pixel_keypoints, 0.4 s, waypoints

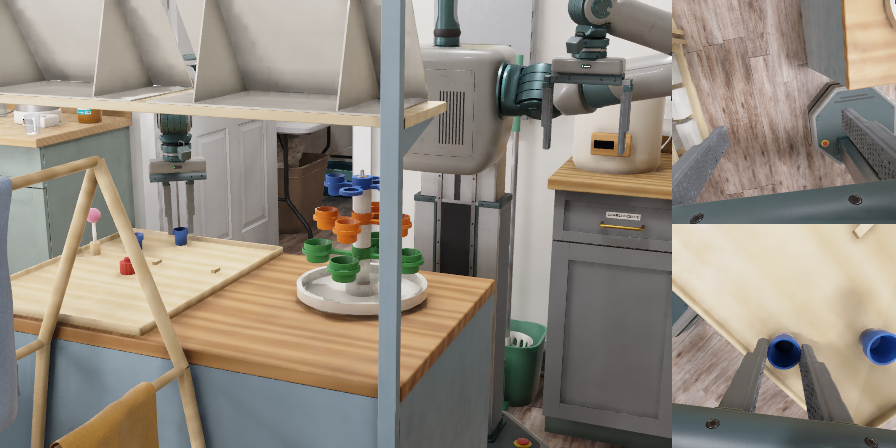R -367 10 2198, 1 97 26, -97 7 -23, 36. L 473 -151 1784, 1 97 26, -91 -10 40, 128. Base. Camera 618, 0 -97 -26

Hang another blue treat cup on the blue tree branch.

R343426498349500496341501500 L748287500 B500500500
